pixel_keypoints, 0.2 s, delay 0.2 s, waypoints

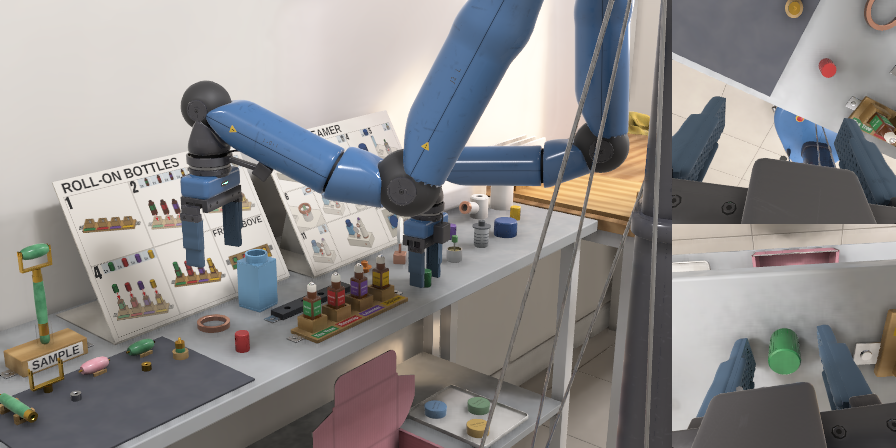R 177 102 1812, 2 95 31, -58 26 -77, 54. L -189 38 1427, 1 95 31, 45 -28 85, 94. Base. Camera 681, -1 -95 -31

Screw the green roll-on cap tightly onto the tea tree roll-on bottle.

R588490500592572492583580509 L374423500 B500500500
